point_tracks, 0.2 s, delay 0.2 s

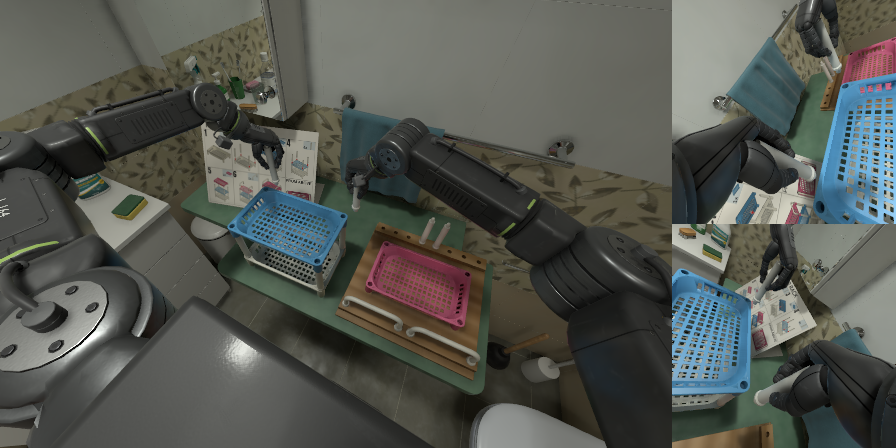R 49 -77 585, 0 62 78, -49 -68 54, 10, tips 12 27 104, 19 49 105, 5 51 105, -8 36 47, -18 35 43. L -169 -157 645, 0 62 79, -89 36 -28, 10, tips 12 -27 104, 20 -50 105, 5 -50 105, -8 -36 47, -18 -35 42. Base. Head 28 52. Camera 708, 0 -62 -79
0: (359.7, 147.3, 0.492)
1: (359.2, 194.7, 0.577)
2: (352.3, 187.0, 0.594)
3: (0.012, 0.027, 0.104)
4: (0.019, 0.049, 0.105)
5: (0.005, 0.051, 0.105)
6: (-0.008, 0.036, 0.047)
7: (-0.018, 0.035, 0.043)
10: (259.3, 120.1, 0.550)
11: (265.0, 165.0, 0.641)
12: (276.0, 161.6, 0.649)
13: (0.012, -0.027, 0.104)
14: (0.020, -0.050, 0.105)
15: (0.005, -0.050, 0.105)
16: (-0.008, -0.036, 0.047)
17: (-0.018, -0.035, 0.042)
base: (0.000, 0.000, 0.000)
head: (0.495, 0.902)

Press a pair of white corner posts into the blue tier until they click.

0: (344.5, 147.4, 0.492)
1: (345.3, 193.2, 0.581)
2: (340.7, 188.2, 0.591)
3: (0.015, 0.045, 0.098)
4: (0.019, 0.041, 0.102)
5: (0.005, 0.041, 0.100)
7: (-0.018, 0.034, 0.043)
10: (241.7, 119.3, 0.554)
11: (251.6, 163.4, 0.646)
12: (259.1, 161.4, 0.651)
13: (0.015, -0.050, 0.095)
14: (0.017, -0.036, 0.100)
15: (0.005, -0.039, 0.100)
16: (-0.009, -0.036, 0.047)
17: (-0.018, -0.034, 0.043)
